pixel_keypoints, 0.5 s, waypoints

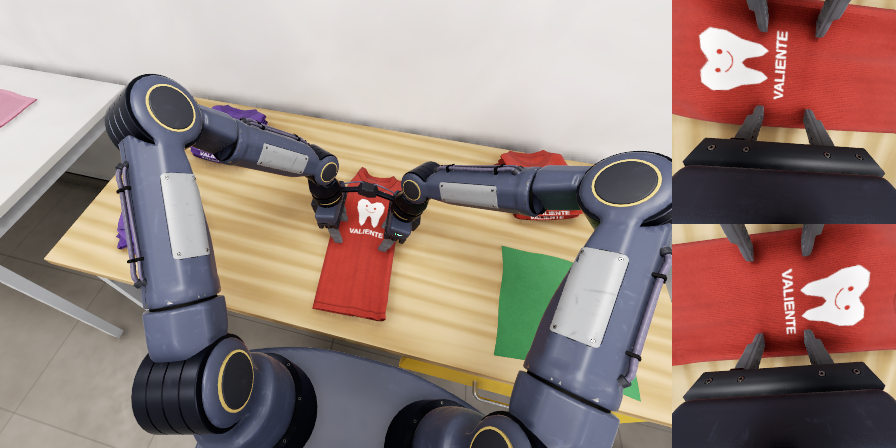R 124 31 826, -22 50 84, 21 -81 54, 57. L 12 10 841, 22 59 78, -22 81 -55, 58. Base. Head 14 56. Camera 1551, 0 -56 -83

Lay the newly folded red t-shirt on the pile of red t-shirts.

R564482511 L493462509 B500500500
